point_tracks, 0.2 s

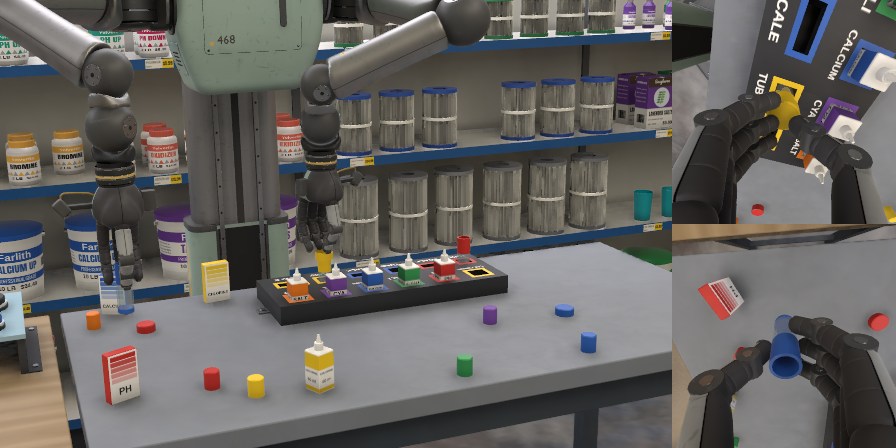R -330 80 1489, 3 97 24, -34 -22 91, 21, tips 0 -19 145, 23 13 145, 0 20 147, -23 14 146. L -25 37 1838, 2 97 25, 56 20 -81, 8, tips 0 14 145, 23 -12 147, 0 -12 146, -23 -13 146. Base. Camera 608, -3 -97 -25
0: (116.6, 199.4, 1.460)
1: (125.2, 278.0, 1.470)
2: (121.5, 270.9, 1.508)
3: (0.000, -0.019, 0.145)
4: (0.023, 0.013, 0.145)
5: (0.000, 0.020, 0.147)
6: (-0.023, 0.014, 0.146)
10: (320.8, 181.0, 1.808)
11: (326.1, 243.6, 1.827)
12: (318.2, 240.5, 1.849)
13: (0.000, 0.014, 0.145)
14: (0.023, -0.012, 0.147)
15: (0.000, -0.012, 0.146)
16: (-0.023, -0.013, 0.146)
base: (0.000, 0.000, 0.000)

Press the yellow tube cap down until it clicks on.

0: (116.6, 199.4, 1.460)
1: (124.5, 276.6, 1.477)
2: (122.2, 272.1, 1.501)
3: (0.000, -0.014, 0.143)
4: (0.023, 0.013, 0.146)
5: (0.000, 0.012, 0.145)
10: (321.0, 186.3, 1.811)
11: (326.4, 248.7, 1.829)
12: (318.4, 245.5, 1.852)
15: (0.000, -0.012, 0.147)
16: (-0.023, -0.013, 0.147)
